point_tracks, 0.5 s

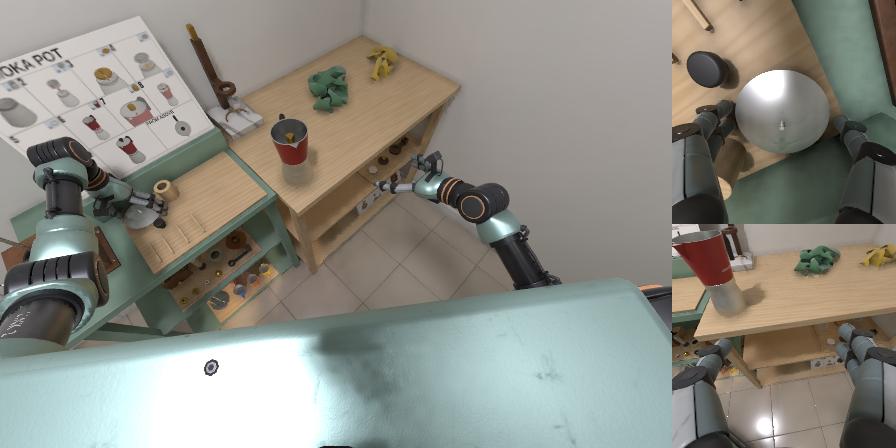R 169 -141 655, -53 -42 74, 80 -52 28, 118, tips 0 -68 145, 12 67 146, -12 67 146. L -588 -35 725, 0 46 89, -99 13 -7, 113, tips 0 66 146, 12 -64 146, -12 -64 147. Base. Camera 1430, 0 -47 -88
0: (434.0, 184.6, 0.567)
1: (378.0, 183.3, 0.635)
2: (415.2, 159.8, 0.675)
3: (0.000, -0.068, 0.145)
4: (0.012, 0.067, 0.146)
5: (-0.012, 0.067, 0.146)
10: (105.6, 187.6, 0.619)
11: (116.2, 214.2, 0.721)
12: (162.3, 208.4, 0.730)
13: (0.000, 0.066, 0.146)
14: (0.012, -0.064, 0.146)
15: (-0.012, -0.064, 0.147)
base: (0.000, 0.000, 0.000)

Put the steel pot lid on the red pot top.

0: (434.0, 184.6, 0.567)
1: (378.0, 183.4, 0.636)
2: (415.2, 159.8, 0.675)
3: (0.000, -0.069, 0.145)
4: (0.012, 0.067, 0.147)
10: (106.5, 188.2, 0.621)
11: (121.9, 213.9, 0.724)
12: (158.2, 209.4, 0.731)
13: (0.000, 0.058, 0.146)
14: (0.012, -0.053, 0.146)
15: (-0.012, -0.054, 0.147)
